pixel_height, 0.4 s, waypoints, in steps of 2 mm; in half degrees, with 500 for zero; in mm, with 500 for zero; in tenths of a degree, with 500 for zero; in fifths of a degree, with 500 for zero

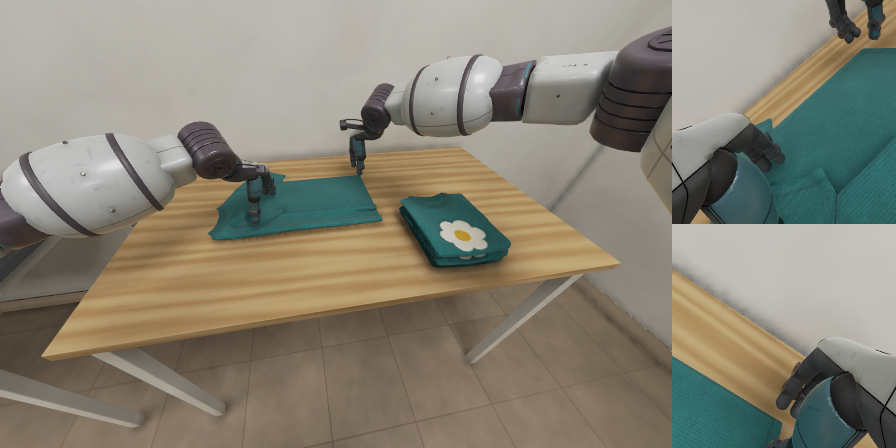R 78 388 743, 1 100 1, -16 0 99, 36, tips 21 29 153, 30 86 155, 6 86 154. L -219 408 548, 0 100 4, -9 4 -99, 111, tips 22 8 153, 30 -123 155, 6 -124 155. Base. Head -10 42. Camera 1245, 0 67 74, 100 0 0

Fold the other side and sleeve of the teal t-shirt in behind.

R357165429500500500499t500500499i500501499m500500500 L260196427500499500483t500490500i500509500m500510500 B500500500
